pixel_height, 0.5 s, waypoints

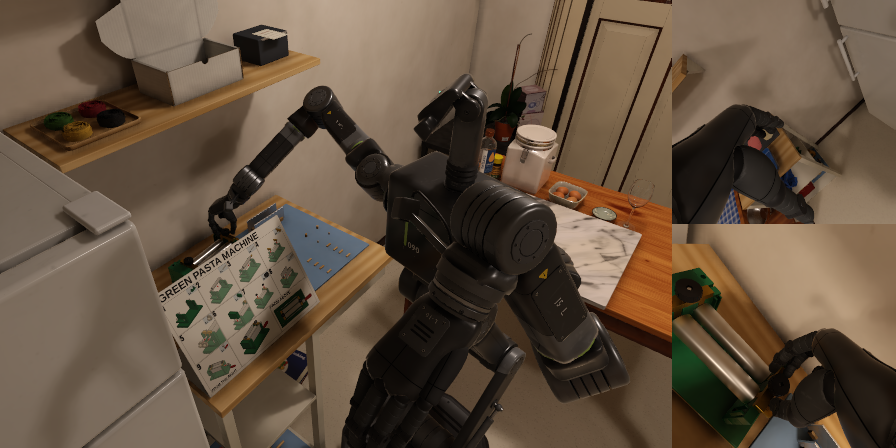R -366 946 1211, 1 100 1, -95 0 30, 27, tips 11 24 125, 30 64 126, 8 69 126, -10 41 62, -22 41 56. L 57 468 296, 0 100 0, 77 0 63, 96, tips 15 12 123, 21 -106 124, 4 -106 125, -13 -107 122, -28 -104 102. Base. Camera 1090, -1 61 79, 100 2 0

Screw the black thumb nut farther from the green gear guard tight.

R224229144500500500475t504516498i496490498m502489497r500500499l500500500 L395402622500500500500 B500500500
